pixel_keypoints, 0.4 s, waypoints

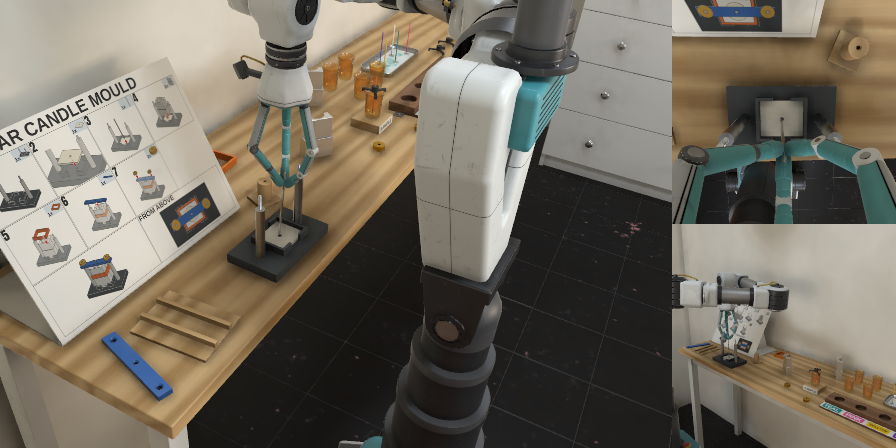R -85 -73 1071, -6 81 59, 86 -26 44, 0, tips 0 -7 199, 6 4 199, -6 3 199. Base. Camera 718, 6 -81 -59

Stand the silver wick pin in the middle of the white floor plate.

R441348507440446509448443507t500503499i496498498m505497498 B500500500
